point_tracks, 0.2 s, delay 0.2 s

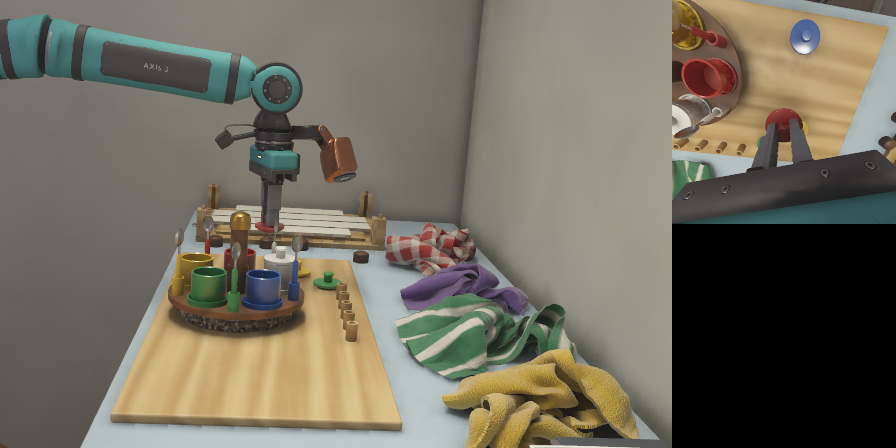R -115 -11 1394, -7 97 22, -42 -23 88, 17. Camera 428, 7 -97 -22
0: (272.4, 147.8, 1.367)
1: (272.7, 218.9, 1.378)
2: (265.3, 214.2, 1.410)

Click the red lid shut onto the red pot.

0: (246.7, 149.9, 1.262)
1: (245.5, 225.7, 1.279)
2: (241.5, 222.8, 1.297)
